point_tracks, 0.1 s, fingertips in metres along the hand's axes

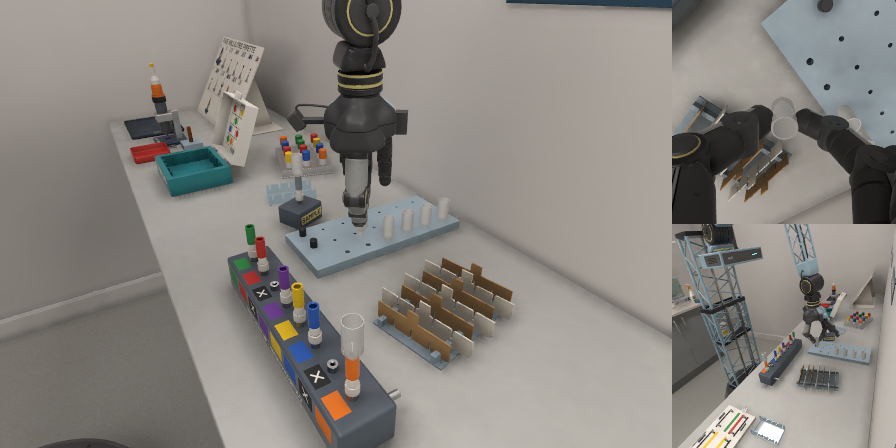R 39 -28 655, 4 85 53, 17 -53 83, 15, tips 0 -20 175, 30 108 170, 0 18 177, -30 104 172. Base. Camera 434, -2 -87 -50
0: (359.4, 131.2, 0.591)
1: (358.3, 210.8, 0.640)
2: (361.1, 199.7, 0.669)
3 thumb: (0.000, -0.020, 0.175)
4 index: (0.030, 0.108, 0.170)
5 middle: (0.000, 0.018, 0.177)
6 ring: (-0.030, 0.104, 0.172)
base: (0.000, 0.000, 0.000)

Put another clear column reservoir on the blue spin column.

0: (350.6, 127.6, 0.540)
1: (350.5, 211.7, 0.596)
2: (352.4, 204.6, 0.613)
3 thumb: (0.000, -0.007, 0.170)
4 index: (0.030, 0.109, 0.169)
5 middle: (0.000, -0.003, 0.169)
6 ring: (-0.030, 0.099, 0.175)
